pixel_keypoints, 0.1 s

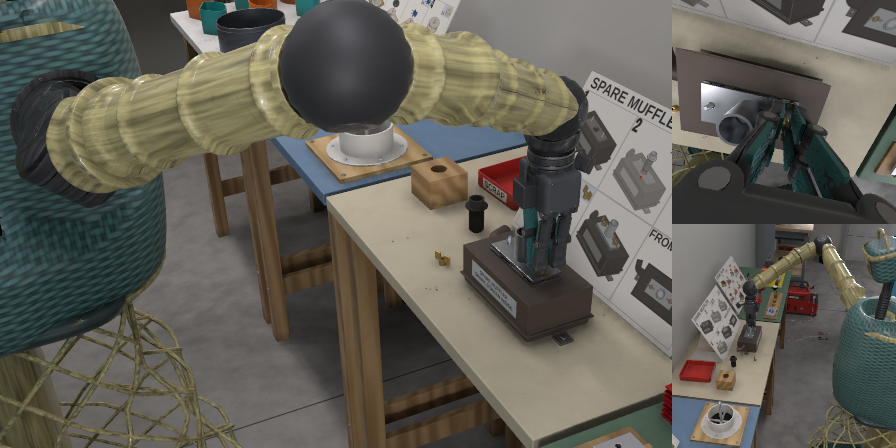R 306 44 1259, 7 86 50, 31 46 -83, 11. Base. Camera 812, -7 -86 -50

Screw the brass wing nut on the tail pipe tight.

R711437499706539496707550503
